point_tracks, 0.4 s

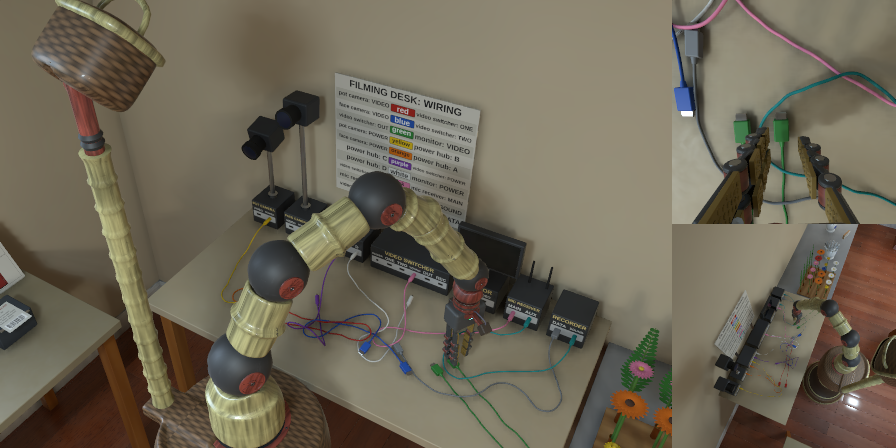R 318 332 1743, 1 78 63, 87 -31 37, 32. Base. Camera 2271, -1 -78 -63
0: (462.4, 319.1, 1.668)
1: (449.1, 354.8, 1.733)
2: (465.3, 347.1, 1.753)
base: (0.000, 0.000, 0.000)

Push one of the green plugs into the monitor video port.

0: (460.8, 327.2, 1.685)
1: (448.0, 362.2, 1.751)
2: (464.0, 354.5, 1.770)
